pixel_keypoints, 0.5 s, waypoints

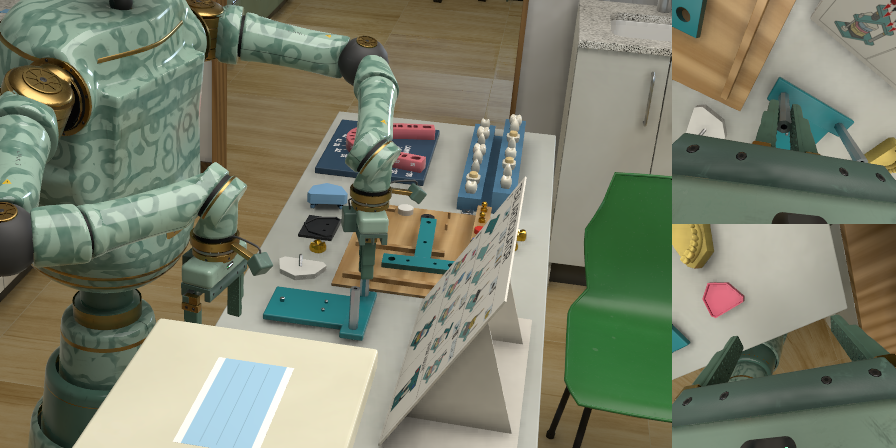R -176 149 1629, -4 90 44, -40 39 -83, 110. L 52 77 1919, -4 90 44, 12 44 -89, 15. Base. Camera 974, 4 -90 -44

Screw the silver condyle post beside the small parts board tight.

R379542500 L533473501524569507533566496 B500500500
